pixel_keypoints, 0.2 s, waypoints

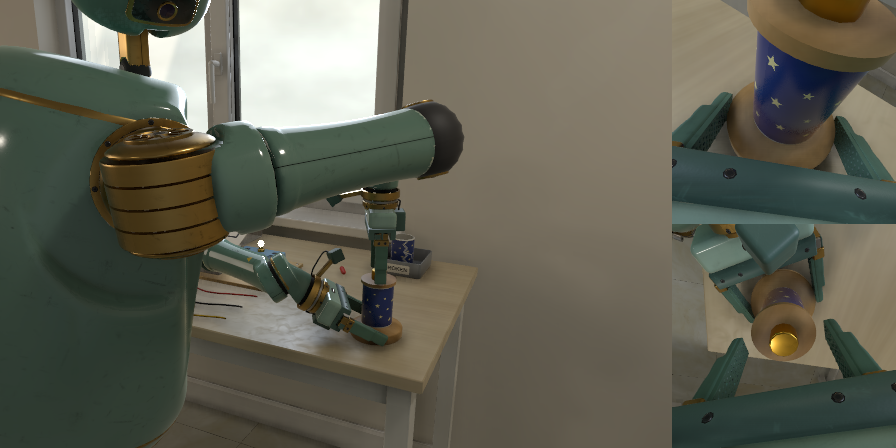R 78 83 990, -1 96 27, -1 -27 96, 76. L 74 193 1019, 86 46 23, 10 28 -96, 98. Base. Camera 477, 3 -96 -27

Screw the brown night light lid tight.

R544473501556580504528554498 L484609500543669505533631495 B500500500
